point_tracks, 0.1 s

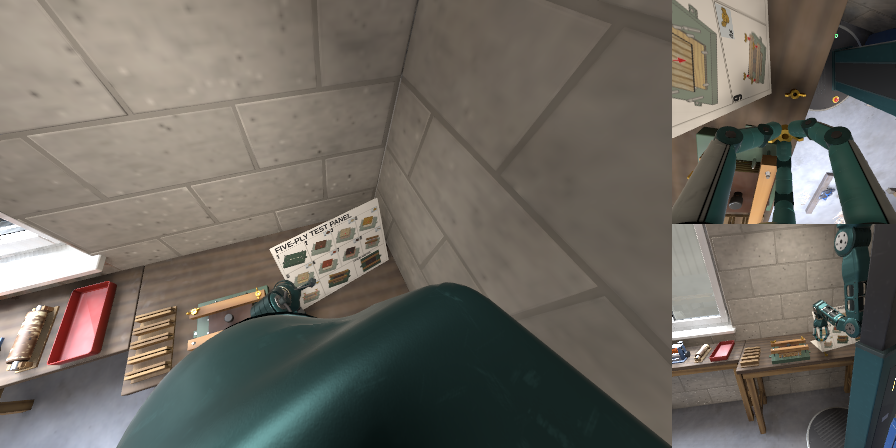R -145 288 745, 4 62 79, 1 79 -62, 12, tips 0 -12 150, 13 7 151, -13 8 151. Base. Camera 900, 0 -55 -83
0: (283.2, 296.9, 0.650)
1: (291.9, 304.9, 0.754)
2: (290.8, 314.7, 0.735)
3: (0.000, -0.012, 0.150)
4: (0.013, 0.007, 0.151)
5: (-0.013, 0.008, 0.151)
base: (0.000, 0.000, 0.000)

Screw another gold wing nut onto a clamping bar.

0: (264.5, 302.7, 0.634)
1: (274.1, 309.1, 0.740)
2: (275.6, 318.9, 0.722)
3: (0.000, 0.008, 0.139)
4: (-0.016, -0.008, 0.130)
5: (0.016, -0.007, 0.130)
